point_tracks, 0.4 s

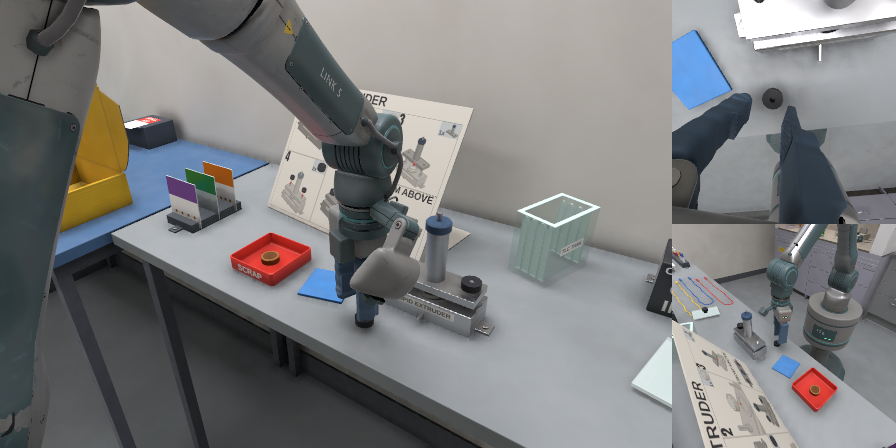R 43 122 665, 4 88 47, 48 40 -78, 41. Camera 473, -4 -88 -47
0: (363.3, 235.3, 0.609)
1: (353.6, 296.5, 0.689)
2: (376.1, 319.2, 0.642)

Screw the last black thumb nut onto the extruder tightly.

0: (362.9, 256.0, 0.627)
1: (353.4, 312.9, 0.708)
2: (375.2, 336.3, 0.661)
